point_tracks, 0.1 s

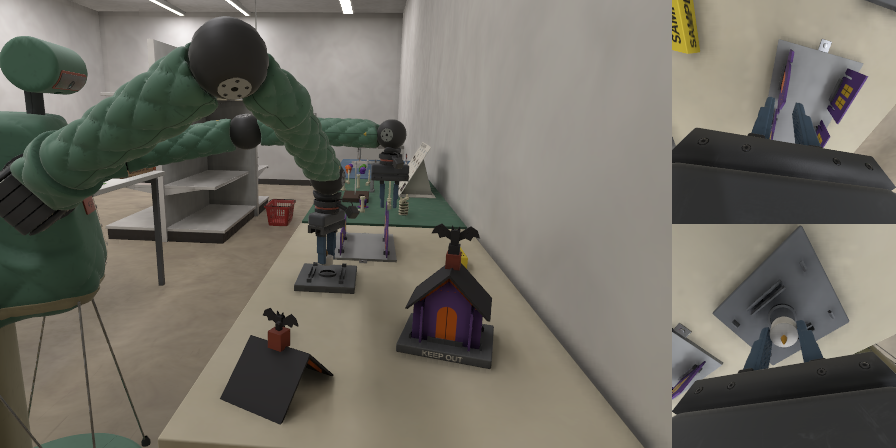R -25 86 1213, -2 97 23, -49 19 -85, 35. L 160 -62 1426, -2 97 23, -100 -3 6, 26. Camera 435, 2 -97 -24
0: (326.2, 210.9, 1.185)
1: (330.6, 253.4, 1.236)
2: (320.0, 258.7, 1.189)
10: (389.2, 163.4, 1.398)
11: (379.9, 202.5, 1.427)
12: (395.1, 203.0, 1.424)

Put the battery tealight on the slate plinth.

0: (327.3, 215.1, 1.185)
1: (330.9, 257.3, 1.236)
2: (321.4, 262.4, 1.195)
10: (389.0, 169.1, 1.400)
11: (379.5, 208.0, 1.430)
12: (394.7, 208.5, 1.427)
